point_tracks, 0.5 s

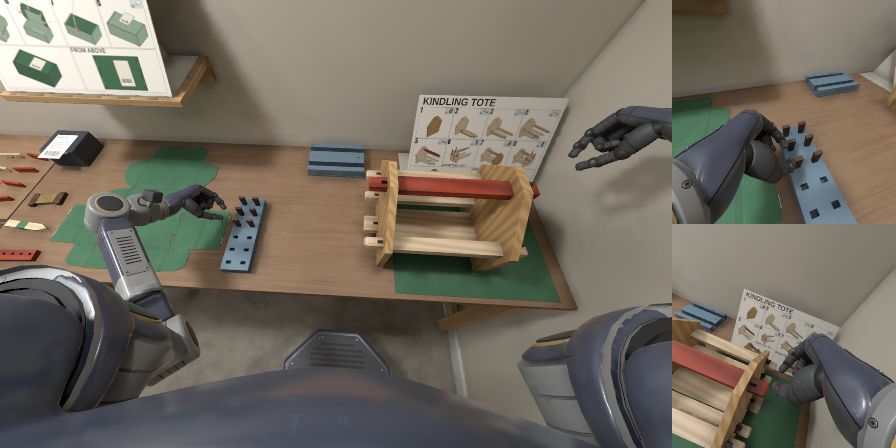R 467 -126 466, -34 45 83, 7 -87 50, 7, tips 15 31 125, 15 62 125, 6 44 74, -10 40 66, -21 39 59. L -328 -36 693, 60 42 68, -5 87 -50, 8, tips 15 -30 124, 16 -63 125, 7 -44 74, -10 -41 66, -21 -39 59. Base. Head 4 60. Camera 1548, 0 -50 -87
0: (674.0, 103.2, 0.367)
1: (583.2, 162.0, 0.459)
2: (577.2, 151.8, 0.472)
3: (0.015, 0.031, 0.125)
4: (0.015, 0.062, 0.125)
5: (0.006, 0.044, 0.074)
6: (-0.010, 0.040, 0.066)
7: (-0.021, 0.039, 0.059)
10: (174.7, 188.2, 0.611)
11: (217.6, 214.4, 0.686)
12: (220.4, 206.1, 0.699)
13: (0.015, -0.030, 0.124)
14: (0.016, -0.063, 0.125)
15: (0.007, -0.044, 0.074)
16: (-0.010, -0.041, 0.066)
17: (-0.021, -0.039, 0.059)
base: (0.000, 0.000, 0.000)
head: (0.061, 1.048)

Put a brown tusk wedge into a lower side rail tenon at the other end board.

0: (667.3, 107.8, 0.374)
1: (579.2, 164.8, 0.466)
2: (573.5, 154.7, 0.479)
3: (0.015, 0.032, 0.125)
4: (0.015, 0.063, 0.125)
10: (176.1, 190.1, 0.618)
11: (218.5, 215.7, 0.692)
12: (221.2, 207.5, 0.706)
13: (0.015, -0.031, 0.124)
14: (0.015, -0.063, 0.125)
head: (0.058, 1.047)
